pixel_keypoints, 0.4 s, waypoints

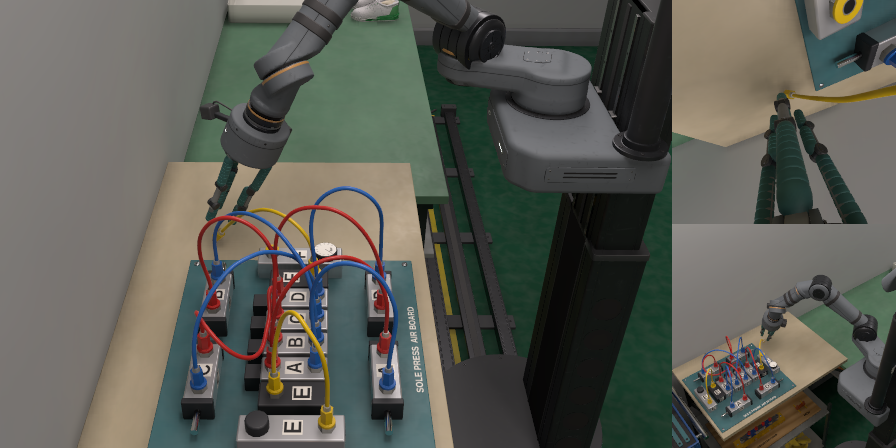R -199 -23 1373, -40 71 57, 26 69 -67, 32. Base. Camera 853, 1 -81 -59

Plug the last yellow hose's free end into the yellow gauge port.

R408427507383487507386518508 B500500500
